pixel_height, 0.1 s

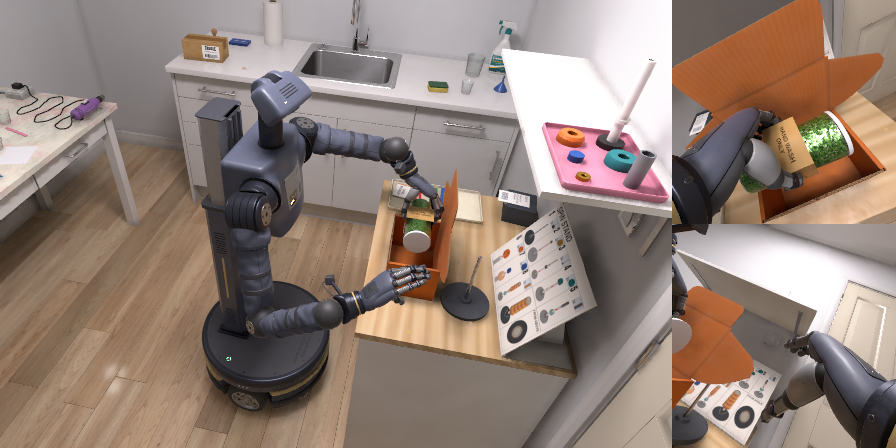R 238 846 785, 90 34 26, 33 -94 9, 96, tips 15 -12 123, 21 106 124, 4 106 125, -13 107 122, -28 104 102. L 307 867 1090, -5 96 -27, -98 0 19, 77, tips 15 -2 124, 21 -93 125, 4 -94 125, -13 -94 121, -27 -90 109. Base. Camera 1079, 4 64 77, 100 -6 0

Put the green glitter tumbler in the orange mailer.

R410284234500500500500 L419220211499500500486t500481500i500511500m500505500r500504500l500500500 B500500500
